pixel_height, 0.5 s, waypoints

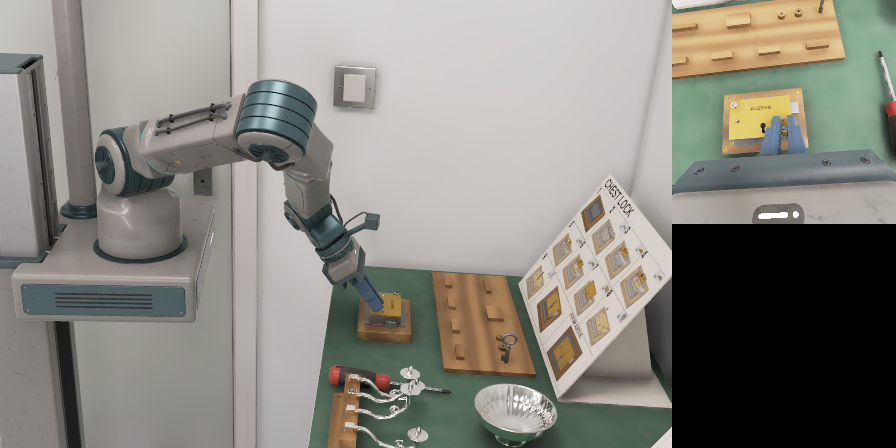R 105 715 1324, 59 80 -4, -7 1 -100, 8. Base. Camera 779, 2 39 92, 100 -4 0

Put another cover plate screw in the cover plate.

R375302061500500500515 B500500500
